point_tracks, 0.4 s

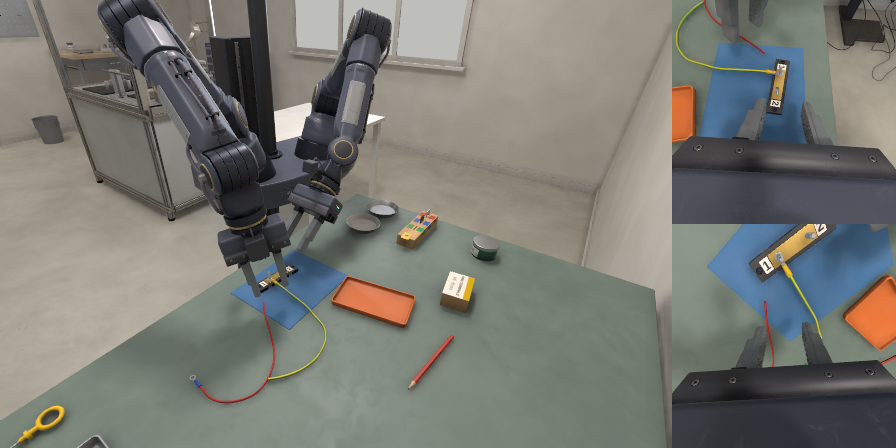R -121 110 646, 20 87 44, 93 -32 21, 42. L -91 38 766, -47 87 -16, -78 -33 53, 42. Camera 489, 2 -86 -51
0: (249.0, 225.7, 0.592)
1: (252.5, 289.0, 0.639)
2: (285.2, 277.1, 0.652)
10: (319.4, 193.2, 0.785)
11: (282.7, 235.4, 0.782)
12: (303.4, 245.6, 0.750)

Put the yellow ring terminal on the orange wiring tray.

0: (249.6, 219.2, 0.611)
1: (252.4, 285.0, 0.644)
2: (283.1, 271.1, 0.669)
10: (318.6, 196.6, 0.787)
11: (282.1, 238.8, 0.784)
12: (302.7, 249.1, 0.752)
